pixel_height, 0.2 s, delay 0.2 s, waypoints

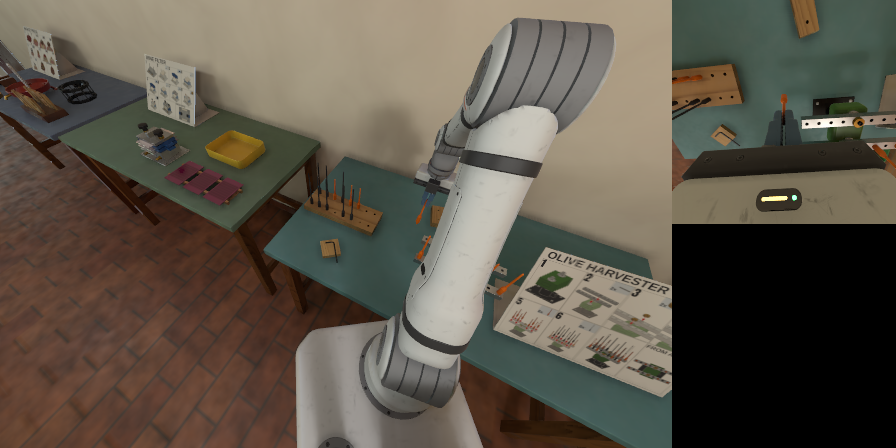R 289 571 542, 0 100 1, 88 1 -48, 4. Base. Camera 808, 0 79 62, 100 0 0

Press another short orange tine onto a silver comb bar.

R464212268500501500496 B500500500
